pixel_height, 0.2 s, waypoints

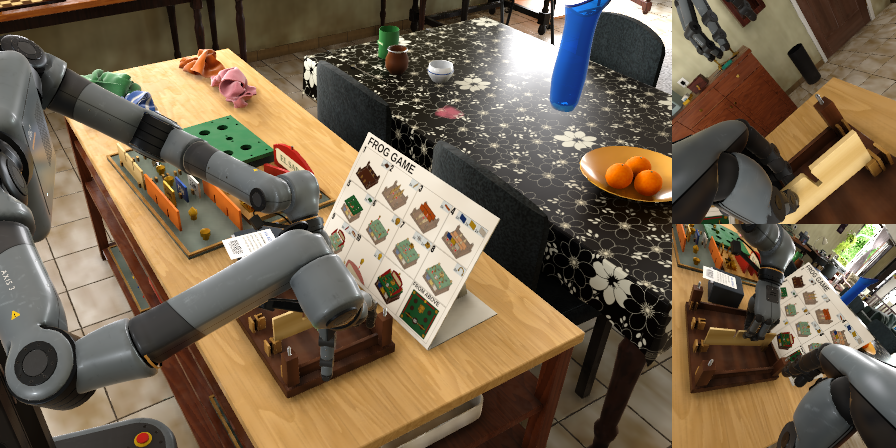R 0 742 728, -1 100 0, 29 0 96, 96, tips 17 -13 122, 29 106 123, 6 107 125, -18 107 121. L -41 875 968, 3 100 -3, -45 4 89, 0, tips 18 -38 123, 24 -55 124, 6 -55 124, -14 -43 57. Base. Camera 983, 0 58 82, 100 1 0

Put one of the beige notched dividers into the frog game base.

R338342241500500499500t500500500i500500500m500500500r500500500 L316307095500500500499t503484494i499511495m500508496r500501500 B500500500
